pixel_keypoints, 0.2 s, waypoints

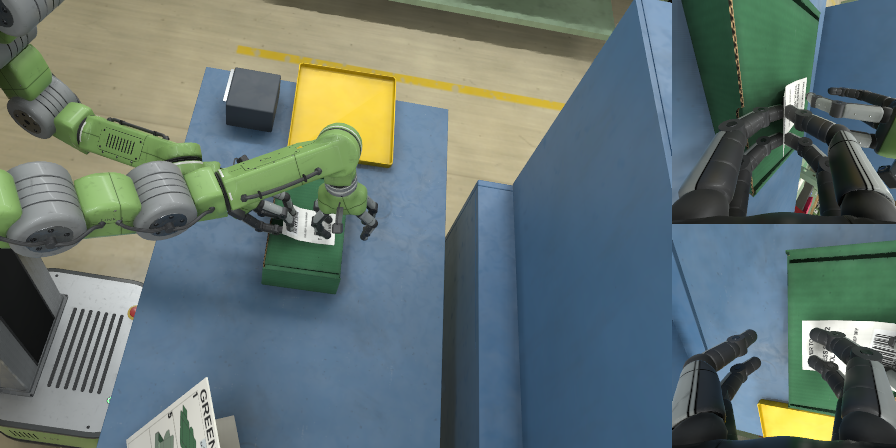R 20 6 1329, 7 52 85, -99 -4 10, 58, tips 18 -37 146, 18 37 146, -18 37 147, -18 -37 146. L -98 -7 1329, 73 41 54, 68 -34 -65, 0, tips 19 6 146, 18 -5 145, -18 -5 146, -18 6 145. Base. Camera 2064, 13 -50 -85

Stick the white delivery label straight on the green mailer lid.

R504457507529507506488505507t500500500i500500500m500499500r500500500 L403455500454490500448496500t500490495i500512494m500511495r500486493 B500499500
